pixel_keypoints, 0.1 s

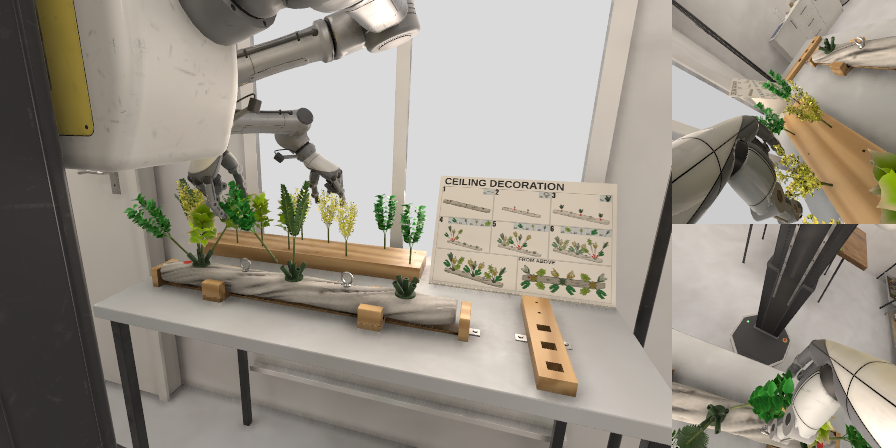R -212 -43 813, 28 74 61, -47 66 -59, 36, tips 13 14 134, 17 84 135, 7 49 68, -11 46 60. L -21 -69 1200, 11 87 49, -90 -12 42, 45, tips 12 -8 134, 16 -93 136, 7 -47 80, -11 -44 71. Base. Camera 397, 0 -96 -27

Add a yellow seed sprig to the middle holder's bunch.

R373399510406462504394481515t499509499i500492499m500499501r500500500 L487409500484463498501466502t501497500i500503500m500500500r500500499 B500500500
